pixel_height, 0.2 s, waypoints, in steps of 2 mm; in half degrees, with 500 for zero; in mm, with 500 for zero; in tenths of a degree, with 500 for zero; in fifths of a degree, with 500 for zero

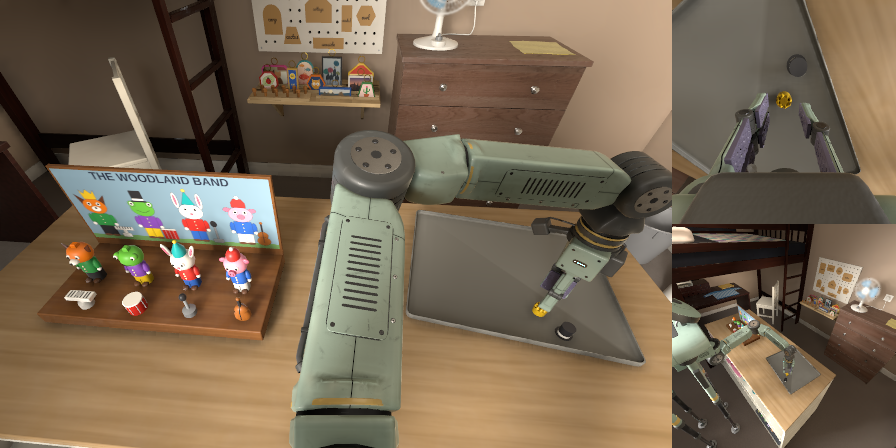R 401 496 358, 0 100 0, -68 0 -73, 39. Base. Head 5 42. Camera 1350, 0 67 74, 100 0 0

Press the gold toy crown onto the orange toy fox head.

R549295423500500500500 B500500500 E500500
